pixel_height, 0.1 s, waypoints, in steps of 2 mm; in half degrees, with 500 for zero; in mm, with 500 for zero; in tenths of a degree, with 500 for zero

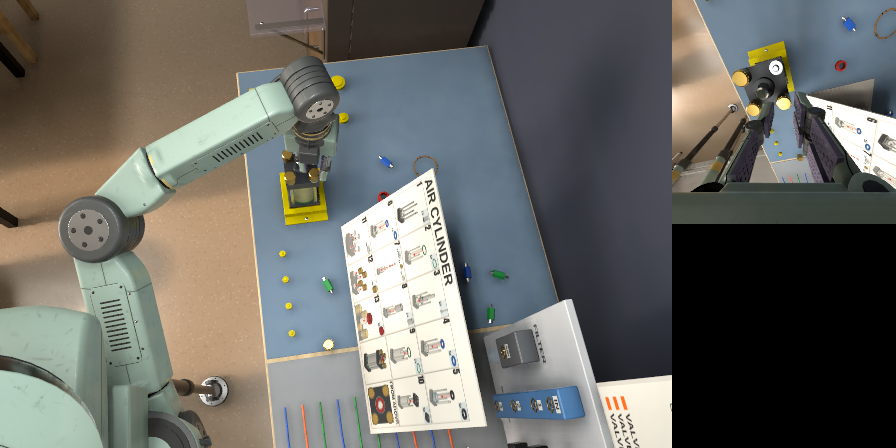R -20 911 428, 1 100 -1, 99 -1 -11, 25. Base. Camera 1938, 2 95 33, 100 -2 0

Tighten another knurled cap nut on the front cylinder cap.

R313165512499437501499 B500500500
